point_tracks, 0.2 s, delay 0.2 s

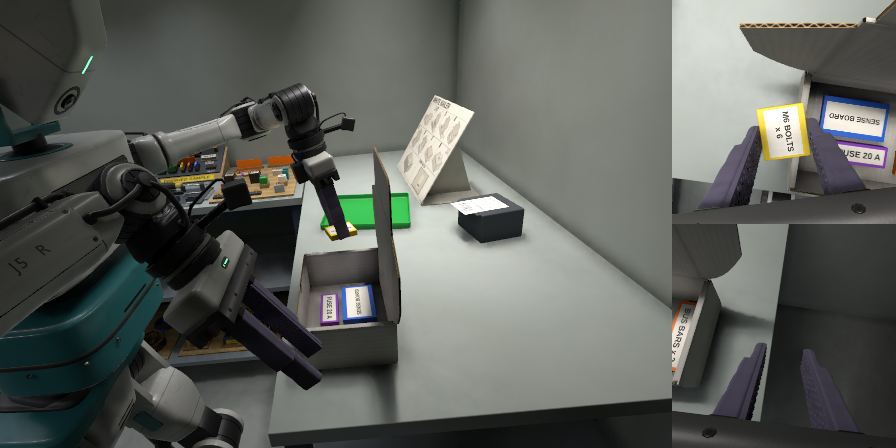R -33 158 448, 65 69 33, 2 41 -91, 39. L 5 6 800, 31 84 44, 29 35 -89, 49. Base. Camera 467, -10 -90 -42
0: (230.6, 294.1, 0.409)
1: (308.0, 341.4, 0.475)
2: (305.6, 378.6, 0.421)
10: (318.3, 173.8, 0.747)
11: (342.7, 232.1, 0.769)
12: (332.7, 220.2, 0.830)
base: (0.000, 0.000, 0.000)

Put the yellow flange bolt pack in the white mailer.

0: (230.5, 294.2, 0.409)
1: (307.9, 341.5, 0.475)
2: (305.6, 378.7, 0.421)
10: (323.5, 188.2, 0.660)
11: (345.0, 255.5, 0.680)
12: (342.8, 239.1, 0.738)
